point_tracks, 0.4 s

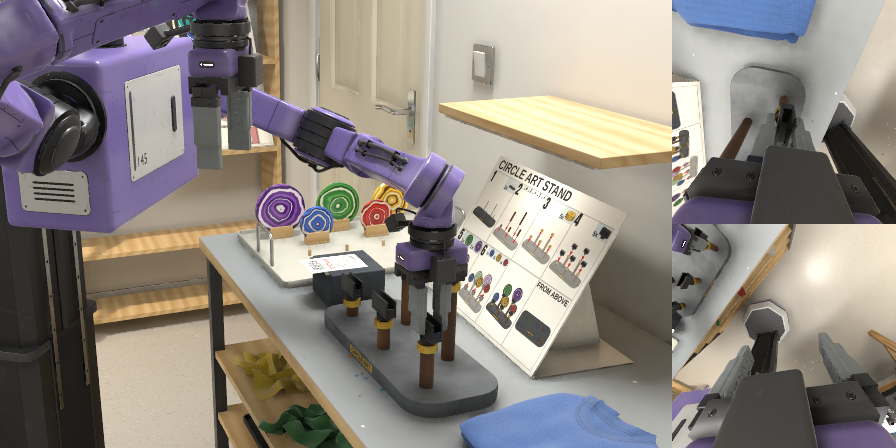R -134 -91 1069, 0 95 30, -23 29 -93, 94. L 138 145 1305, 0 95 30, -93 11 -36, 26. Base. Camera 665, 0 -95 -30
0: (220.5, 47.6, 1.033)
1: (239.8, 138.4, 1.122)
2: (207.1, 158.6, 1.016)
10: (430.8, 244.2, 1.269)
11: (414.3, 323.4, 1.297)
12: (441.8, 318.7, 1.313)
base: (0.000, 0.000, 0.000)

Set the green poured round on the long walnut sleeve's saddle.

0: (220.2, 47.6, 1.033)
1: (239.6, 138.3, 1.122)
2: (206.8, 158.6, 1.016)
10: (428.7, 216.8, 1.265)
11: (412.3, 296.8, 1.293)
12: (439.7, 292.2, 1.310)
